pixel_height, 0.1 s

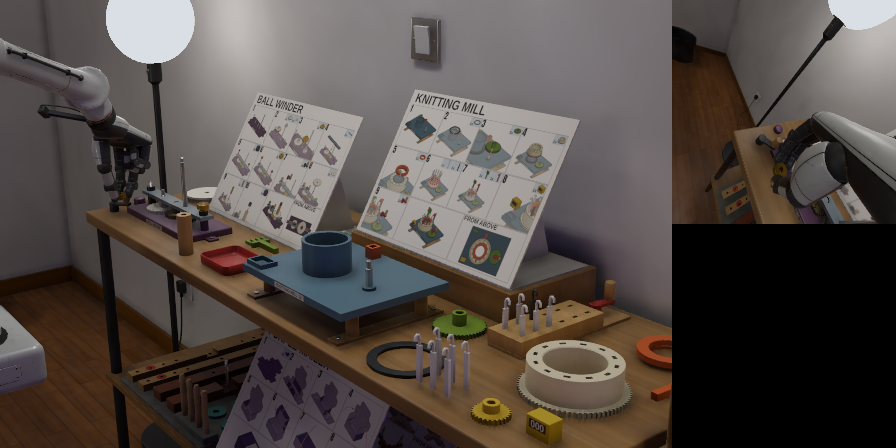R -507 568 2118, 1 100 -1, 29 1 96, 18, tips 22 47 176, 33 87 178, 9 86 177, -14 60 80, -31 60 72. Base. Camera 638, -1 30 96, 100 2 0

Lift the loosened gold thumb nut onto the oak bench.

R116200051500483501485t502517495i498491497m500492497r500500500l500500500 B500500500
